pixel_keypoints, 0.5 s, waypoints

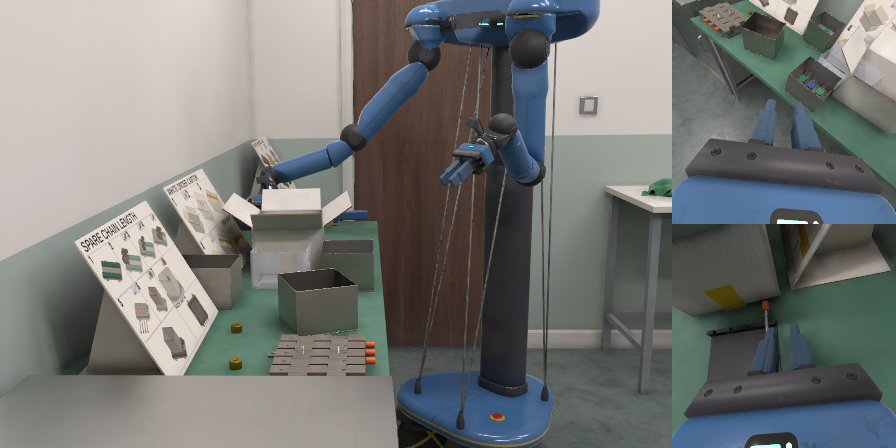R -233 10 2310, -2 78 -62, -100 0 4, 19. L 293 -113 1818, -69 65 -31, -53 -16 83, 25. Base. Camera 512, -1 -98 -19

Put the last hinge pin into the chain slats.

R442474502445515502433515502 L640390500 B500500500
